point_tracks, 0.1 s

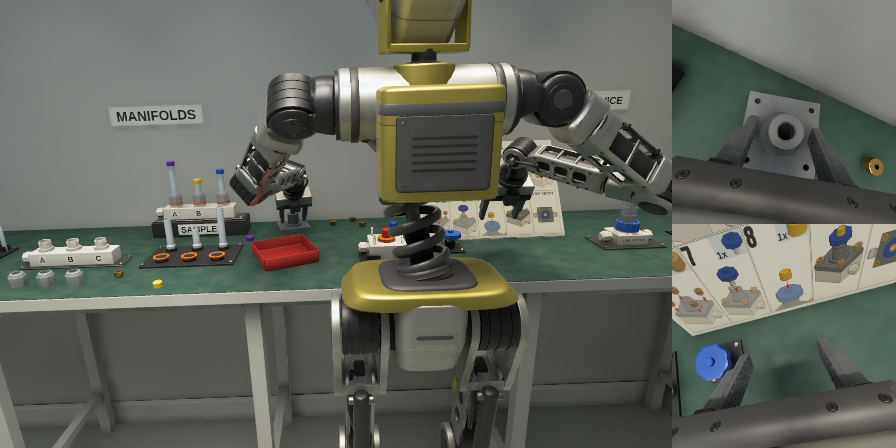R 434 -27 1193, 4 66 75, 100 -3 -2, 76. L -140 -21 1464, -8 62 78, 97 -12 19, 60. Base. Camera 451, -3 -95 -30
0: (509.2, 180.1, 1.102)
1: (479.4, 213.4, 1.194)
2: (515.8, 212.3, 1.192)
10: (292.4, 192.0, 1.370)
11: (304.3, 215.2, 1.472)
12: (280.1, 218.1, 1.456)
base: (0.000, 0.000, 0.000)

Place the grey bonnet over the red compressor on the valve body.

0: (509.2, 180.2, 1.103)
1: (479.4, 213.5, 1.194)
2: (515.8, 212.4, 1.192)
10: (292.5, 192.5, 1.370)
11: (299.3, 216.3, 1.468)
12: (285.3, 217.7, 1.460)
